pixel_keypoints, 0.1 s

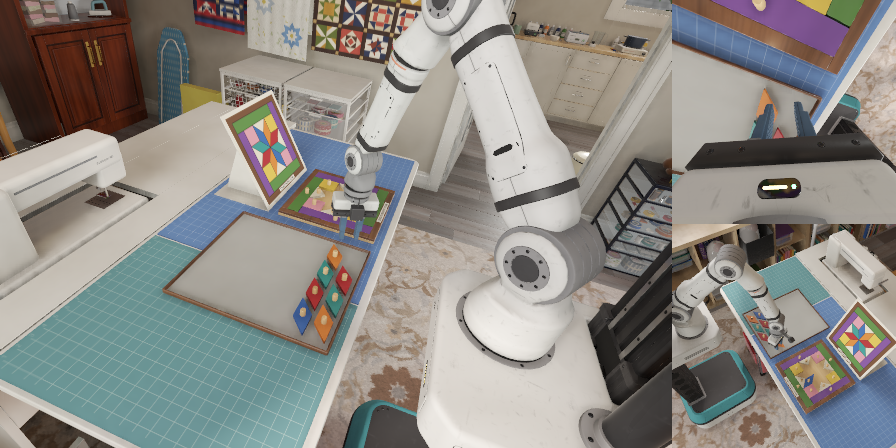R 35 26 971, -13 79 60, 98 3 17, 29. Base. Camera 662, 12 -80 -59

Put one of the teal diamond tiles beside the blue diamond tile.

R516475452500534452518532459 B500500500
